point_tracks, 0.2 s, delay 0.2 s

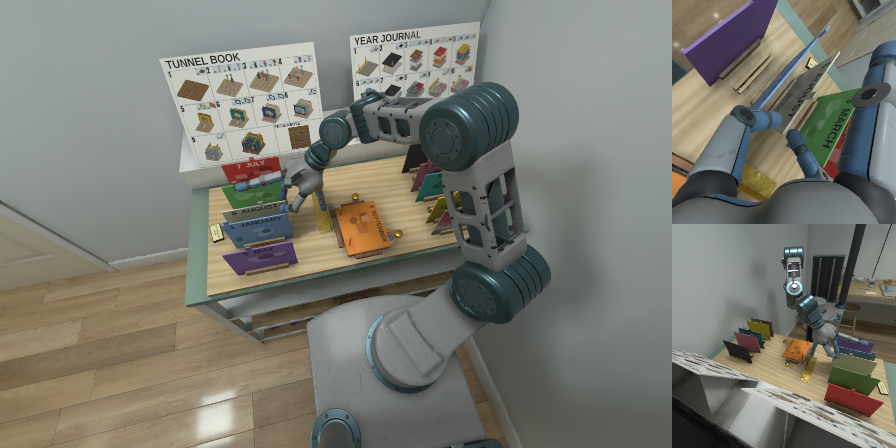R -142 -61 740, -57 54 62, -22 -83 52, 16, tips 0 -17 157, 124 0 138, 0 18 158, -124 0 138. Base. Head -10 58. Camera 738, 0 -53 -85
0: (305.0, 171.8, 0.666)
1: (283.7, 205.9, 0.731)
2: (282.0, 195.5, 0.750)
3: (0.000, -0.017, 0.157)
4: (0.124, 0.000, 0.138)
5: (0.000, 0.018, 0.158)
6: (-0.124, 0.000, 0.138)
base: (0.000, 0.000, 0.000)
head: (-0.173, 1.013)

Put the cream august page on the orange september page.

0: (305.1, 171.8, 0.666)
1: (283.3, 203.7, 0.735)
2: (282.4, 197.6, 0.746)
3: (0.000, -0.009, 0.158)
5: (0.000, 0.008, 0.158)
